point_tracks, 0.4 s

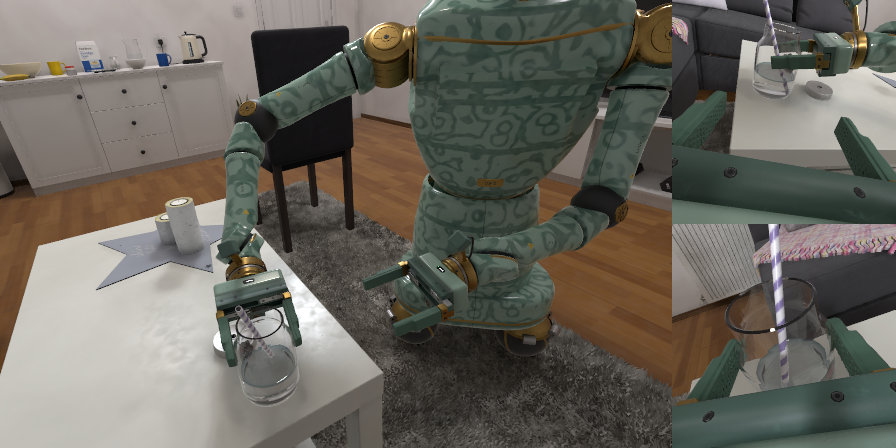R -104 178 537, 35 64 -69, -94 22 -27, 86. L 79 129 600, -93 32 -19, -31 -42 85, 110. Camera 944, -6 -89 -46
0: (248.2, 283.4, 0.620)
1: (298.3, 334.1, 0.552)
2: (226.7, 356.3, 0.523)
10: (447.6, 276.8, 0.623)
11: (367.9, 280.5, 0.656)
12: (402.2, 328.7, 0.545)

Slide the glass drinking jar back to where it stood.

0: (238.8, 289.3, 0.616)
1: (284.4, 342.4, 0.546)
2: (218.7, 362.7, 0.520)
10: (447.8, 276.7, 0.623)
11: (368.1, 280.2, 0.656)
12: (402.4, 328.7, 0.545)
